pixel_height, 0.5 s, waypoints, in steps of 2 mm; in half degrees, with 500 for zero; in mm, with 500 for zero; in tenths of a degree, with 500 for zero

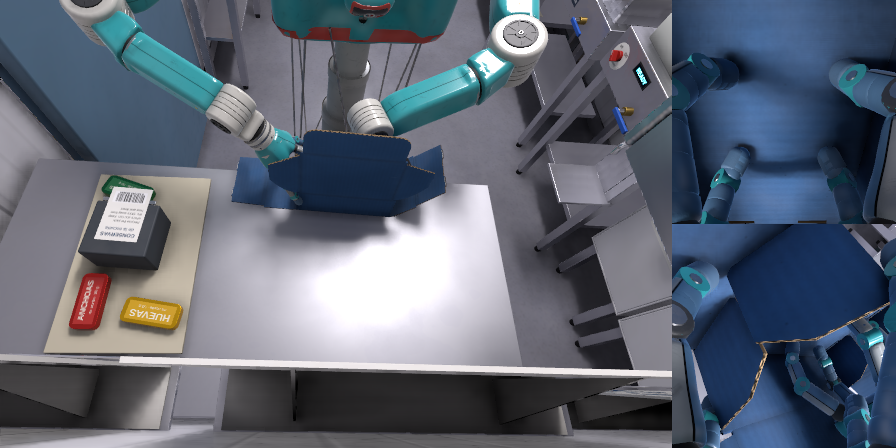R -16 697 476, 60 80 -4, 80 -60 -7, 117, tips 0 -56 127, 73 0 123, 0 74 123, -73 0 123. L 107 732 461, 1 100 -1, 67 -1 -74, 71, tips 0 43 123, 42 0 123, 0 -42 124, -42 0 124. Base. Camera 1649, 7 89 45, 100 -8 0

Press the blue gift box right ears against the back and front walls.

R302171475500499500509t500467487i482500506m500499500r522500506 L355189454501500498502t500500500i500500500m500499501r500500501 B500500500
